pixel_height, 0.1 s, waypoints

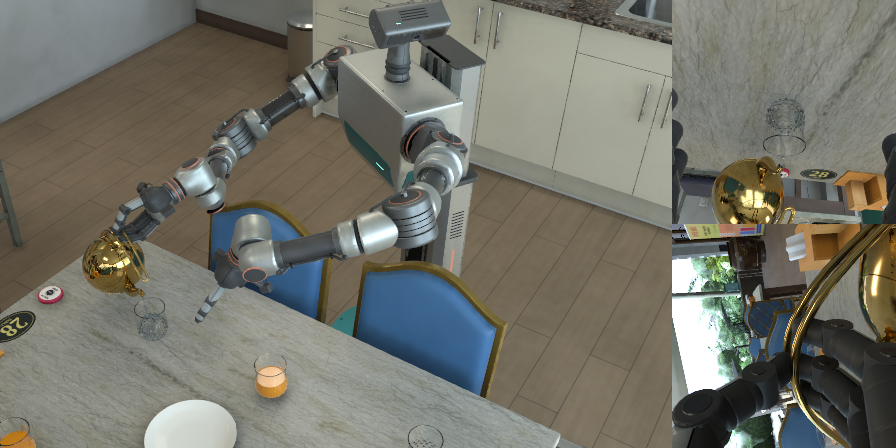R -499 1222 1577, -75 26 -60, 19 97 18, 0, tips 0 -1 142, 23 14 147, 0 7 146, -23 12 144. L -248 1298 1428, -40 90 18, -42 0 -91, 126, tips 0 76 145, 23 -74 147, 0 -74 147, -23 -74 147. Base. Camera 1490, 1 61 80, 100 -2 0

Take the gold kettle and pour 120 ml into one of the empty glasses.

R117227272502500502500t500522484i500478490m500481491r500486493 L218294193500500500500 B500501500
